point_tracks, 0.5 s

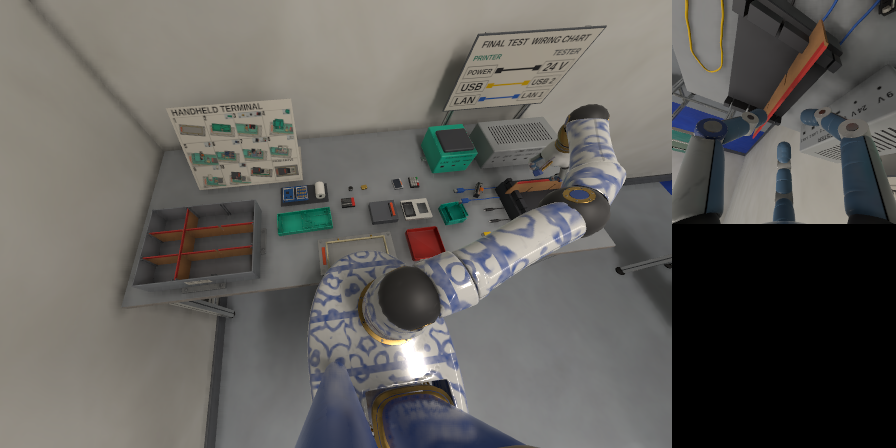R 721 -184 788, 43 28 86, -12 -93 36, 44, tips 0 -30 147, 26 15 146, -26 15 147. Base. Head -7 63. Camera 786, 0 -45 -89
0: (562.6, 149.3, 0.685)
1: (552.2, 176.9, 0.777)
2: (543.7, 160.9, 0.800)
3: (0.000, -0.030, 0.147)
4: (0.026, 0.015, 0.146)
5: (-0.026, 0.015, 0.147)
base: (0.000, 0.000, 0.000)
head: (-0.127, 1.099)

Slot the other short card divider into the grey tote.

0: (562.9, 149.5, 0.686)
1: (552.4, 177.2, 0.778)
2: (543.8, 161.1, 0.801)
3: (0.000, -0.031, 0.146)
5: (-0.026, 0.016, 0.147)
base: (0.000, -0.055, 0.000)
head: (-0.126, 1.098)
